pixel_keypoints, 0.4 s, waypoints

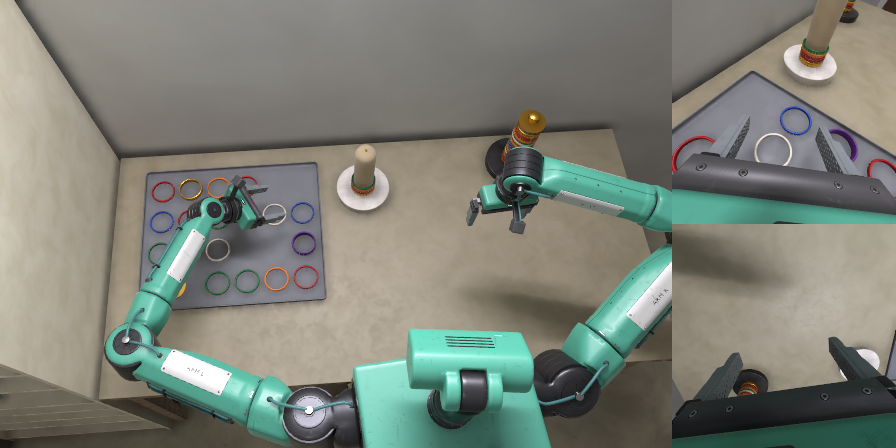R 360 -17 1335, 0 41 91, -99 13 -6, 110. L -172 -58 1587, 69 -16 70, 53 78 -35, 84. Base. Camera 2281, 0 -41 -91

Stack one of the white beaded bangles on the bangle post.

R672450501 L395492522440502522420458521 B500500500
